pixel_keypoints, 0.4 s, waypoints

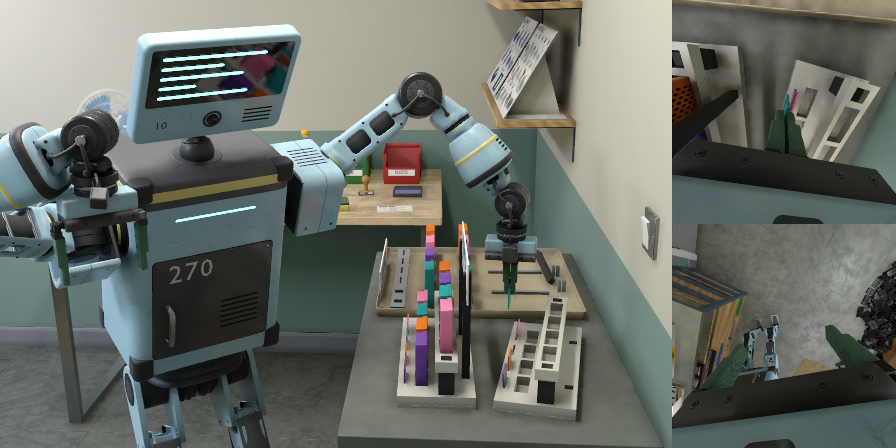R -357 69 1297, 2 96 28, -85 17 -50, 110. L 396 147 1916, 3 96 29, 96 5 -26, 2. Base. Camera 833, -3 -96 -28

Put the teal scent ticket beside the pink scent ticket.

R261453500309552500227577500 L677553464678630465672629464 B500500500
